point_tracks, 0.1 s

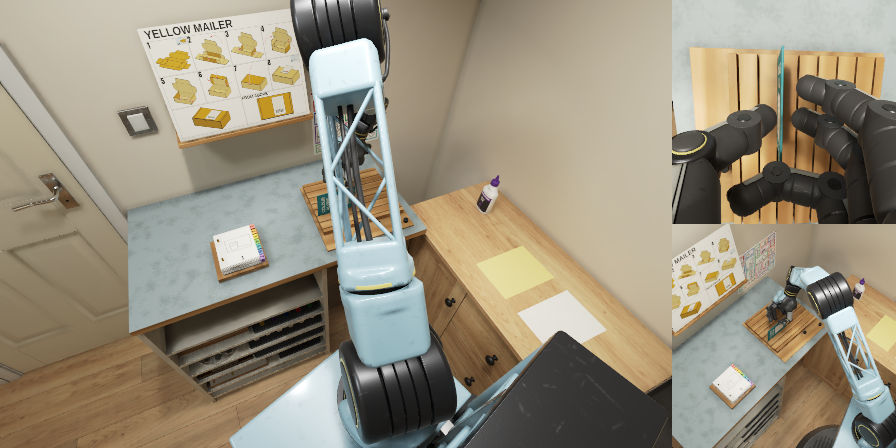R 3 -141 1093, -31 66 68, -32 -75 57, 12, tips 0 -18 176, 30 19 178, 0 17 178, -30 -25 119. Camera 905, 0 -65 -76
0: (348.4, 151.0, 1.011)
1: (337.6, 183.6, 1.084)
2: (334.5, 177.0, 1.102)
3: (0.000, -0.018, 0.176)
4: (0.030, 0.019, 0.178)
5: (0.000, 0.017, 0.178)
6: (-0.030, -0.025, 0.119)

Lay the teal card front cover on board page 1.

0: (348.4, 152.9, 1.016)
1: (337.6, 185.2, 1.089)
2: (334.5, 178.6, 1.108)
4: (0.030, 0.018, 0.178)
